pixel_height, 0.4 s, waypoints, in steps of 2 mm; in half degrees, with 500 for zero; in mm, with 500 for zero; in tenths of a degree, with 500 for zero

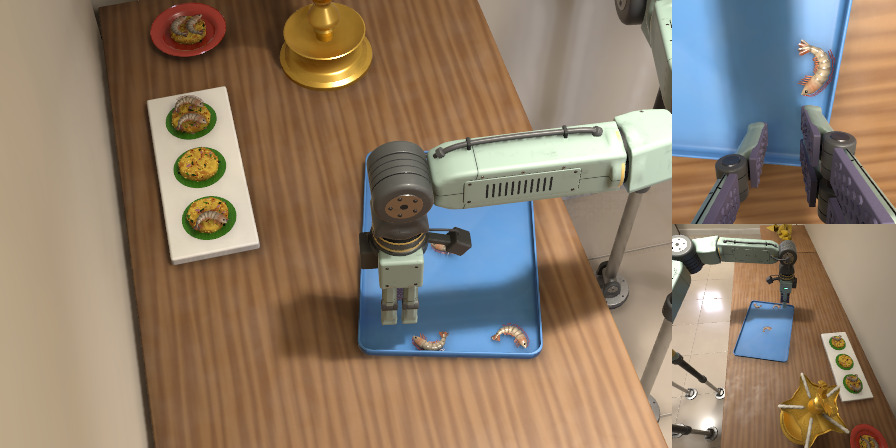R 31 1217 767, 0 100 0, 4 0 -100, 24. Base. Camera 2106, -3 81 59, 100 4 0

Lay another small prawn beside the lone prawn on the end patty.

R431325437500505499500 B500500500
